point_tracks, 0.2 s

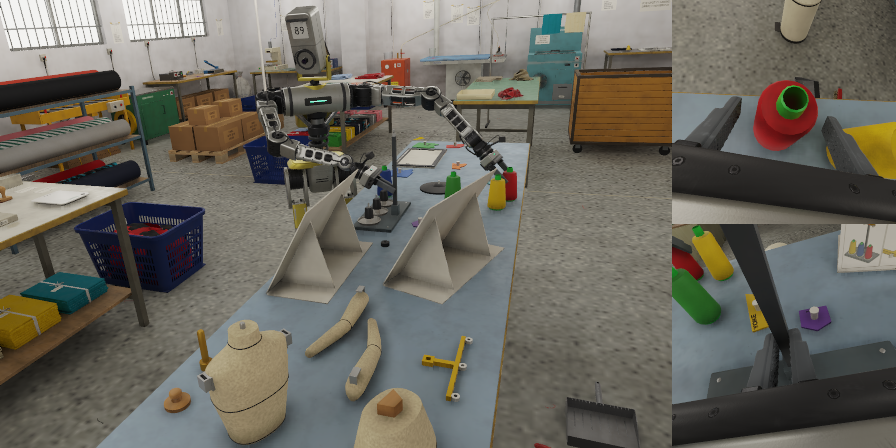R 216 -134 1916, 85 50 -14, -36 37 -86, 13. L 695 -188 2035, 64 76 -9, -52 35 -78, 88. Base. Camera 712, -6 -93 -37
0: (364.5, 172.6, 1.933)
1: (392.7, 186.6, 1.930)
2: (390.4, 189.3, 1.902)
10: (486.7, 154.5, 2.046)
11: (503.0, 180.4, 1.992)
12: (509.9, 173.1, 2.077)
base: (0.000, 0.000, 0.000)

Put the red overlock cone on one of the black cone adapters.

0: (364.6, 172.7, 1.933)
1: (392.3, 187.2, 1.924)
2: (391.0, 188.8, 1.907)
10: (489.8, 158.0, 2.044)
11: (506.2, 184.0, 1.990)
12: (513.0, 176.5, 2.075)
